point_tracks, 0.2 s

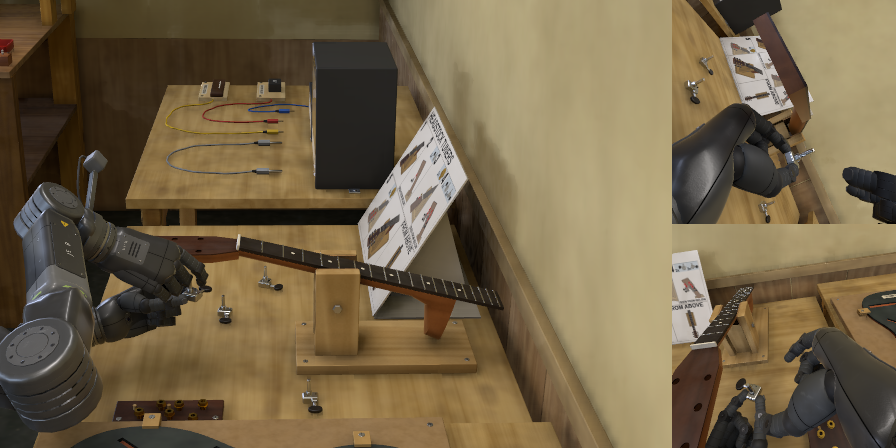R -235 77 1507, 20 43 88, 95 14 -29, 48, tips 16 2 124, 15 88 123, 6 43 74, -10 40 66, -22 39 59. L -232 111 1582, 91 -9 -40, -35 34 -87, 5, tips 16 -33 124, 16 -61 126, 7 -45 63, -10 -42 56, -22 -42 51. Base. Camera 865, 2 -92 -39
0: (143.5, 241.0, 1.402)
1: (152.7, 272.0, 1.517)
2: (195.0, 279.1, 1.497)
3: (0.016, 0.002, 0.124)
4: (0.015, 0.088, 0.123)
5: (0.006, 0.043, 0.074)
6: (-0.010, 0.040, 0.066)
7: (-0.022, 0.039, 0.059)
10: (118.6, 300.1, 1.630)
11: (179.8, 298.7, 1.571)
12: (187.4, 292.2, 1.593)
13: (0.016, -0.033, 0.124)
14: (0.016, -0.061, 0.126)
15: (0.007, -0.045, 0.063)
16: (-0.010, -0.042, 0.056)
17: (-0.022, -0.042, 0.051)
base: (0.000, 0.000, 0.000)

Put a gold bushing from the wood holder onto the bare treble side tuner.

0: (155.6, 250.7, 1.401)
1: (153.0, 287.5, 1.508)
2: (188.9, 289.4, 1.504)
3: (0.016, 0.014, 0.110)
4: (0.016, 0.077, 0.108)
7: (-0.021, 0.039, 0.060)
10: (118.6, 300.5, 1.650)
11: (186.6, 293.3, 1.613)
12: (190.4, 287.8, 1.631)
13: (0.017, -0.049, 0.118)
14: (0.019, -0.043, 0.119)
15: (0.007, -0.045, 0.062)
16: (-0.010, -0.043, 0.056)
